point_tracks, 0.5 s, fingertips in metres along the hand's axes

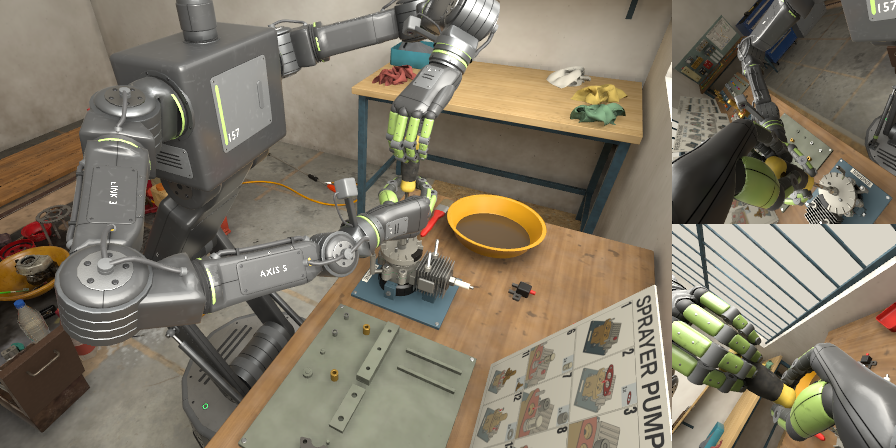R 128 -74 759, 17 -60 78, 99 9 -14, 17, tips 13 31 123, 17 62 125, 7 63 126, -10 43 56, -22 41 51. L 124 -126 725, 2 81 59, 74 -41 53, 15, tips 23 -37 122, 21 -66 125, 3 -68 125, -13 -63 121, -28 -65 109. Base. Camera 1476, -2 -80 -60
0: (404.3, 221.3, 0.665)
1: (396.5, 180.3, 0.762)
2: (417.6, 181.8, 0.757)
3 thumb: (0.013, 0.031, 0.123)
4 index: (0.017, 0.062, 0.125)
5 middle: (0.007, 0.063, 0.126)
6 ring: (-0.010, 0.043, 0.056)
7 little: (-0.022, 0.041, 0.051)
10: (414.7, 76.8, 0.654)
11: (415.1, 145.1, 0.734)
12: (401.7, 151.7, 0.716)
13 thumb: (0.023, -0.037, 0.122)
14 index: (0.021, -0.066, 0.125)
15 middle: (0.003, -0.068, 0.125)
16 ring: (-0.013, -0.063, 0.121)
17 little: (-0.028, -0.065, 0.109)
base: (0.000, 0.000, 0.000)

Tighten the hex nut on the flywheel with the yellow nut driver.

0: (394.3, 222.3, 0.668)
1: (402.0, 182.9, 0.762)
2: (413.3, 184.6, 0.757)
3 thumb: (0.019, 0.069, 0.105)
4 index: (0.020, 0.039, 0.115)
5 middle: (0.005, 0.043, 0.114)
6 ring: (-0.011, 0.043, 0.056)
7 little: (-0.021, 0.041, 0.052)
10: (415.8, 76.1, 0.653)
11: (413.3, 146.0, 0.729)
12: (404.6, 149.2, 0.720)
13 thumb: (0.015, -0.068, 0.107)
14 index: (0.020, -0.042, 0.116)
15 middle: (0.005, -0.056, 0.120)
16 ring: (-0.013, -0.062, 0.121)
17 little: (-0.027, -0.064, 0.109)
